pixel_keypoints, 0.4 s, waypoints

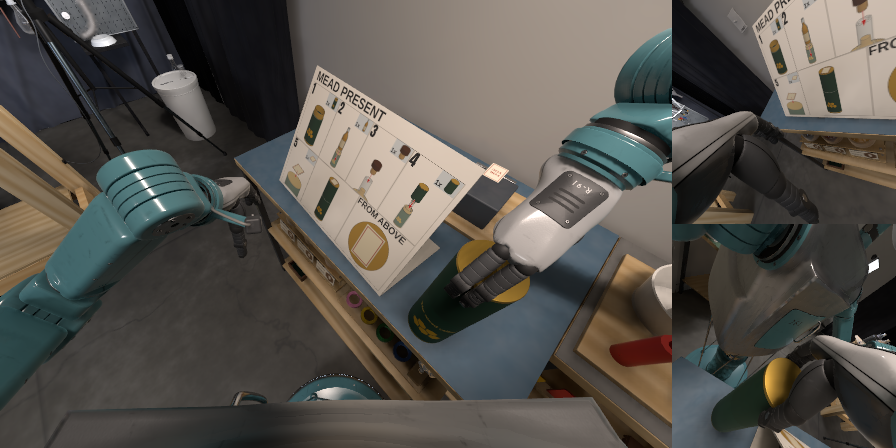R 183 61 290, -1 58 81, -83 44 -33, 70, tips 14 6 125, 21 90 126, 3 91 125. L -166 0 461, 0 58 81, 2 81 -58, 96, tips 15 12 123, 21 -106 124, 4 -106 125. Base. Camera 499, 0 -58 -81

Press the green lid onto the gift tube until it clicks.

R734477485672549483633599498t503529497i500481500m501492500 L389428500 B500500500
